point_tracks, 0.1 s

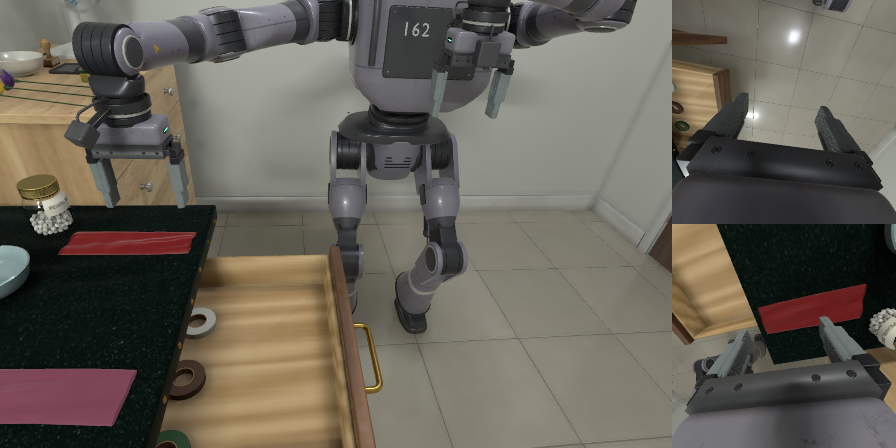R -289 -42 604, -4 83 55, -100 0 -6, 94. L 220 -199 684, -5 83 55, 99 -1 12, 94. Camera 535, 5 -83 -55
0: (126.3, 119.1, 0.538)
1: (184.3, 196.2, 0.608)
2: (107.7, 195.5, 0.601)
10: (480.1, 31.7, 0.617)
11: (493.6, 108.6, 0.690)
12: (430.6, 107.2, 0.677)

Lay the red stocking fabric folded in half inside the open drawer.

0: (130.5, 122.4, 0.543)
1: (174.4, 198.4, 0.611)
2: (125.1, 198.1, 0.606)
